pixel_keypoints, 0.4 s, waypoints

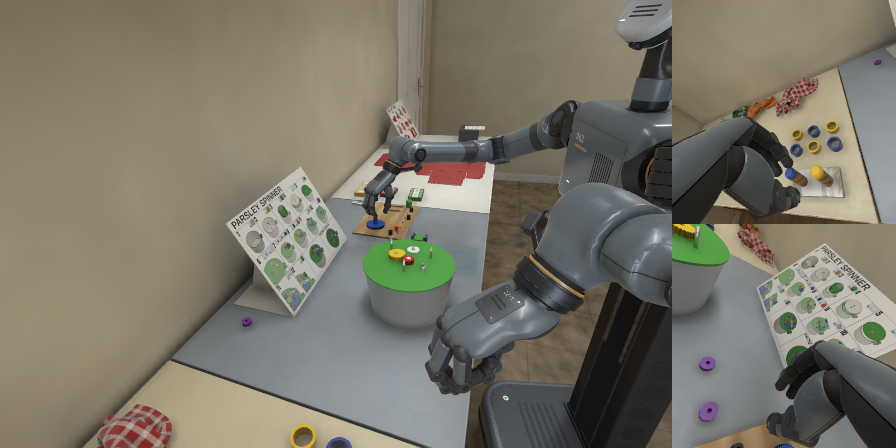R 148 -43 1231, 8 88 47, -90 27 -35, 28, tips 17 25 123, 26 69 125, 6 69 124, -13 40 67. L 158 178 436, 8 87 48, 99 -13 7, 23, tips 16 -27 124, 25 -67 125, 6 -67 125, -13 -40 66. Base. Camera 662, -7 -88 -47

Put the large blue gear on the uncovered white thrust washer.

R536431576542475571533479574t500500500i500501500m500501500r500500500 L640604500t500500500i500500500m500500500r500500499 B500500500
